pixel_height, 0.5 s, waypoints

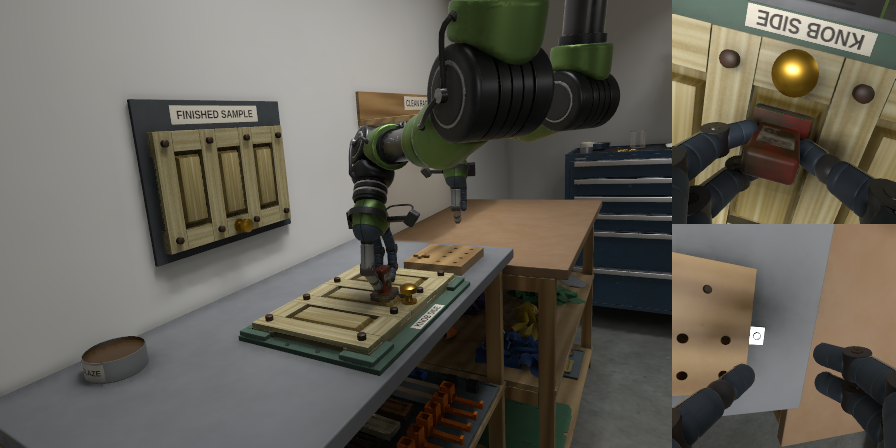R 295 219 1147, 11 94 33, 31 -34 89, 42, tips 0 -30 145, 12 29 146, -12 29 147. L 57 263 784, 8 99 9, -43 12 -90, 17, tips 0 15 144, 12 -26 146, -12 -11 145. Base. Camera 320, -2 19 98, 100 9 0

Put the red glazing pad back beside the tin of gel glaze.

R457210102500500500501t500499500i500501500m500500500 L335277084503500499485t500482493i500534485m500499500 B500500500
